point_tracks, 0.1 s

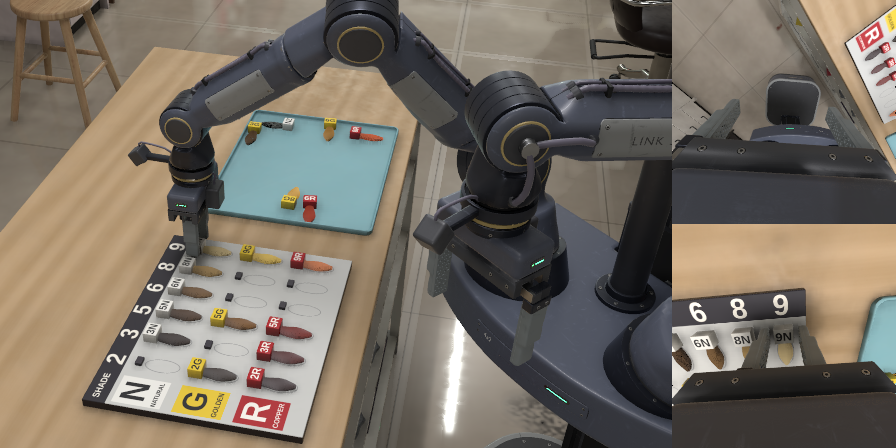R -223 25 1422, -4 80 60, 19 -58 79, 36. L 142 92 884, -3 80 60, -59 -50 64, 110. Camera 1748, 3 -80 -59
0: (191.8, 176.5, 1.350)
1: (190.7, 249.2, 1.399)
2: (201.6, 228.5, 1.444)
10: (494.1, 218.1, 0.813)
11: (434.2, 280.0, 0.925)
12: (524.7, 353.1, 0.843)

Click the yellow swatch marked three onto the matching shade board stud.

0: (192.1, 167.8, 1.344)
1: (190.9, 241.1, 1.393)
2: (202.1, 220.6, 1.438)
10: (494.3, 218.2, 0.813)
11: (434.3, 280.0, 0.926)
12: (524.8, 353.1, 0.843)
